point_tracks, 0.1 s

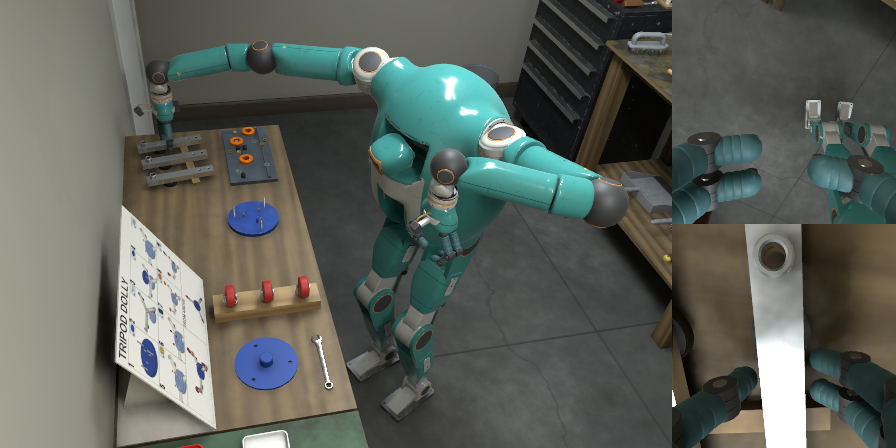R -518 -255 2009, -5 76 65, -36 -62 70, 34, tips 0 -26 146, 12 25 147, -12 25 147. L 208 65 1422, -5 75 66, -61 -54 57, 26, tips 0 23 129, 12 -21 131, -12 -21 131. Base. Camera 1187, 5 -75 -66
0: (162.3, 106.4, 1.932)
1: (168.5, 145.2, 1.990)
2: (165.3, 135.9, 2.028)
3: (0.000, -0.026, 0.146)
4: (0.012, 0.025, 0.147)
5: (-0.012, 0.025, 0.147)
10: (438.6, 210.8, 1.343)
11: (422.8, 246.7, 1.435)
12: (437.6, 258.7, 1.409)
13: (0.000, 0.023, 0.129)
14: (0.012, -0.021, 0.131)
15: (-0.012, -0.021, 0.131)
base: (0.000, 0.000, 0.000)

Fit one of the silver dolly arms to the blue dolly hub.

0: (162.3, 106.3, 1.932)
1: (168.3, 144.6, 1.993)
2: (165.5, 136.3, 2.026)
3: (0.000, -0.021, 0.144)
4: (0.012, 0.019, 0.146)
5: (-0.012, 0.019, 0.146)
10: (438.6, 210.8, 1.343)
11: (422.8, 246.7, 1.435)
12: (437.5, 258.7, 1.409)
14: (0.012, -0.020, 0.130)
15: (-0.012, -0.020, 0.130)
